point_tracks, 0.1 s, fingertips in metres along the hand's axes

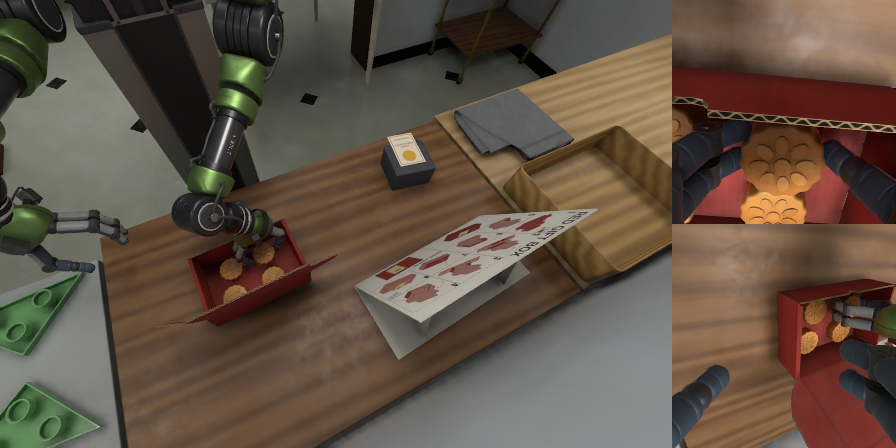R -429 50 551, 47 37 80, 75 -64 -15, 77, tips 0 -48 145, 12 47 146, -12 46 147. L -181 70 750, 1 52 85, 88 -40 24, 48, tips 0 34 145, 12 -30 146, -12 -33 147. Base. Camera 736, 3 -47 -88
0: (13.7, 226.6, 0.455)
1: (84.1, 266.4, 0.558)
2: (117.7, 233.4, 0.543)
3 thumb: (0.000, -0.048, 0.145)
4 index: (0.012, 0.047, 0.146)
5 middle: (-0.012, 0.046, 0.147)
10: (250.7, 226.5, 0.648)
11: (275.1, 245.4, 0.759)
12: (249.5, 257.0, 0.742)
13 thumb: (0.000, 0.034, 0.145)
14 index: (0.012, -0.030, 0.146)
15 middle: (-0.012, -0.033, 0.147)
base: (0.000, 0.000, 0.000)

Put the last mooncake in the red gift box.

0: (13.7, 226.6, 0.455)
1: (84.1, 266.4, 0.558)
2: (117.8, 233.2, 0.544)
4 index: (0.012, 0.046, 0.146)
5 middle: (-0.012, 0.047, 0.147)
10: (251.8, 228.9, 0.658)
11: (272.9, 248.3, 0.767)
12: (253.1, 257.3, 0.754)
13 thumb: (0.000, 0.023, 0.143)
14 index: (0.012, -0.021, 0.144)
15 middle: (-0.012, -0.023, 0.145)
